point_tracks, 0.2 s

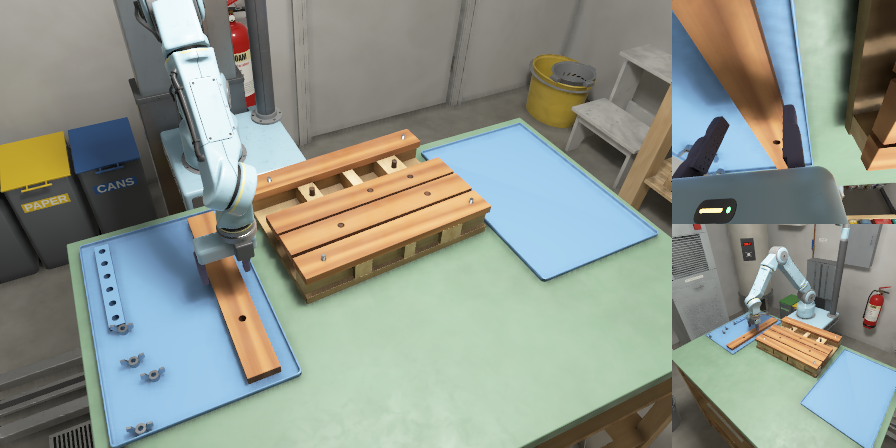R -174 78 1022, 0 72 69, 91 -28 30, 67. Base. Camera 821, 0 -72 -69
0: (234.2, 217.9, 0.939)
1: (219.3, 271.8, 1.009)
2: (264.3, 257.5, 1.035)
base: (0.000, 0.000, 0.000)

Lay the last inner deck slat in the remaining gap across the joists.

0: (234.6, 223.0, 0.946)
1: (219.9, 276.1, 1.016)
2: (264.5, 261.8, 1.042)
